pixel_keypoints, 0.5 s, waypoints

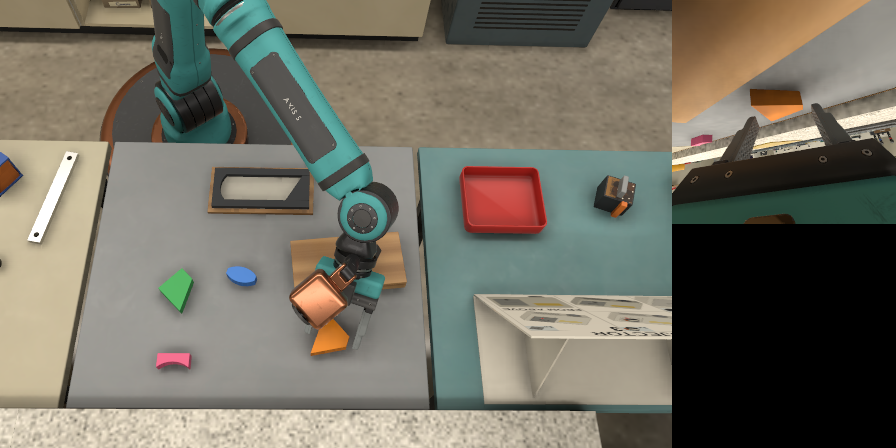R -4 184 1041, -25 91 32, 95 30 -11, 74. Camera 1050, 3 -44 -90

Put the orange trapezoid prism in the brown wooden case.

R515569504482653502512670506
